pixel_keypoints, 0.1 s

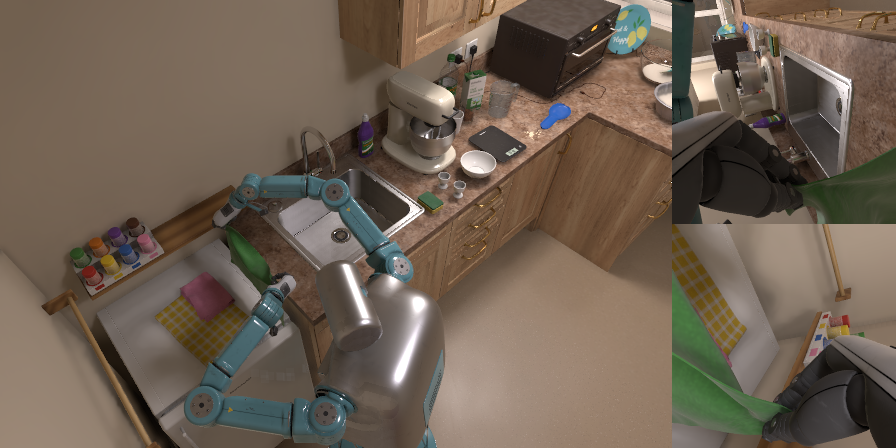R -396 5 1702, -24 32 92, -78 50 -38, 0, tips 13 39 126, 19 51 126, 5 49 125. L -194 185 1527, -48 -8 87, -78 50 -38, 0, tips 15 -45 125, 25 -50 126, 4 -51 125. Base. Camera 2399, -6 -66 -75

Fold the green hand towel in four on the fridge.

R389484500t504526490i500485494m500494497 L453597500t502480491i495515493m501507496 B500500500
